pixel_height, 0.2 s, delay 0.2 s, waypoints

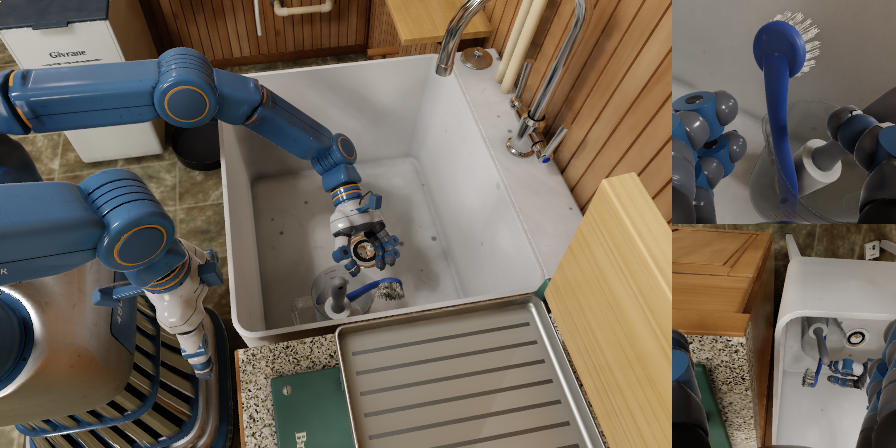R -165 595 245, 10 100 2, -17 0 98, 115, tips 0 -72 116, 15 70 117, -15 70 117. L 73 826 440, 31 33 -89, -81 -40 -43, 53, tips 0 38 116, 15 -37 117, -16 -37 117. Camera 1009, 1 85 53, 100 -1 0

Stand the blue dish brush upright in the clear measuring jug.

R199309414500500502500 L360230214500500500514t500507500i500493500m500492500
